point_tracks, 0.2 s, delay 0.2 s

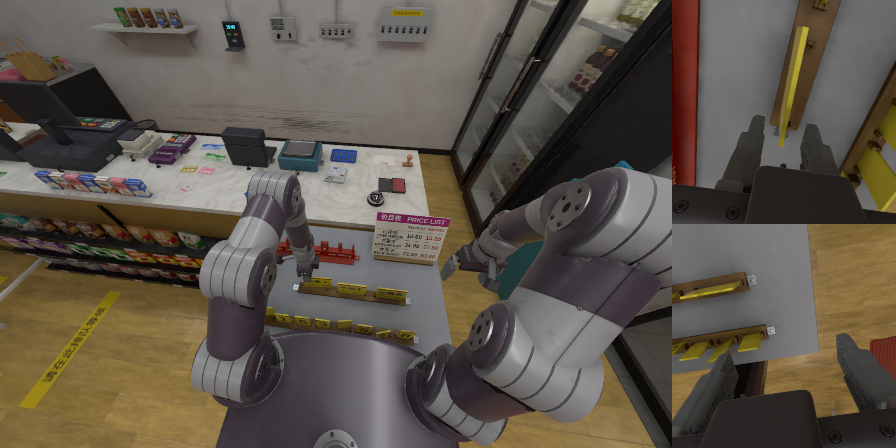R 362 149 638, 0 62 78, 99 9 -7, 94. L -106 195 868, 0 63 78, -7 78 -62, 36. Base. Camera 914, 0 -63 -78
0: (484.2, 253.5, 0.544)
1: (441.7, 273.3, 0.642)
2: (483.1, 277.4, 0.634)
10: (304.3, 257.7, 0.775)
11: (306.6, 280.1, 0.851)
12: (308.7, 266.9, 0.886)
base: (0.000, 0.000, 0.000)

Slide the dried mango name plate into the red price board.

0: (484.1, 253.4, 0.544)
1: (441.7, 273.2, 0.642)
2: (483.1, 277.3, 0.634)
10: (305.6, 263.0, 0.799)
11: (307.6, 284.3, 0.875)
12: (309.6, 271.3, 0.910)
